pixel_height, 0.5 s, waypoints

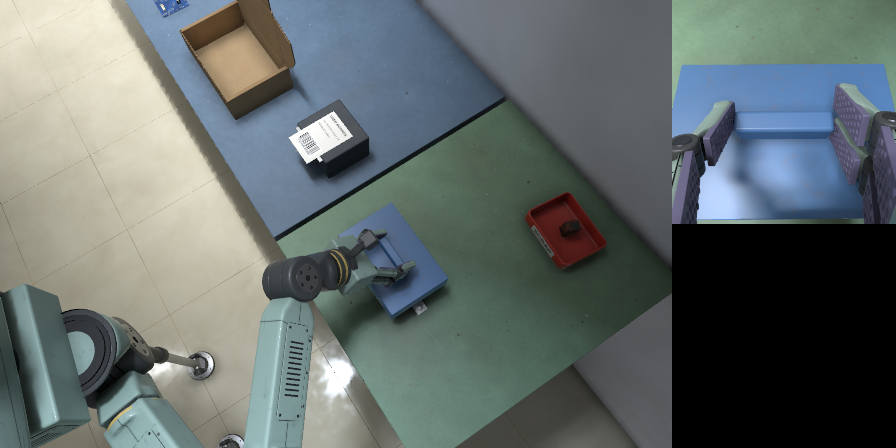R 33 889 286, 63 68 38, 52 0 -85, 69. Base. Camera 992, -7 93 36, 100 8 0

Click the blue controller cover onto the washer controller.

R389253090500499500489 B500500500
